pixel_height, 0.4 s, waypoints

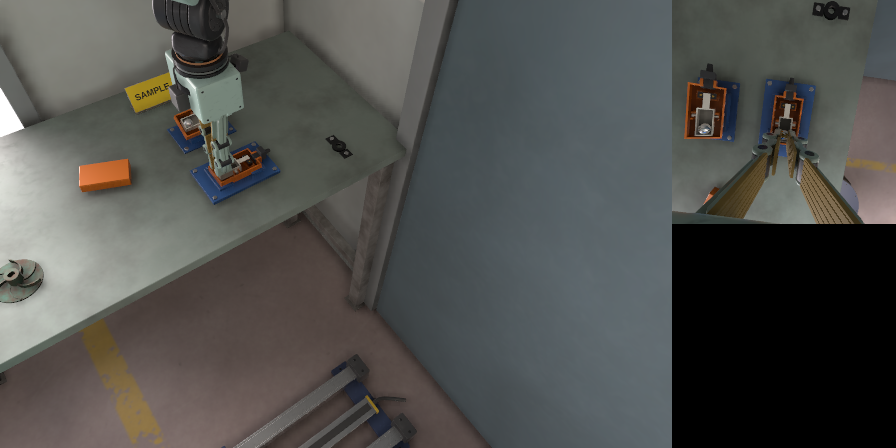R -191 781 712, 0 100 0, 59 0 -81, 12. Camera 835, 5 81 59, 100 -6 0

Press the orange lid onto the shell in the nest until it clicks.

R218161054500500500500
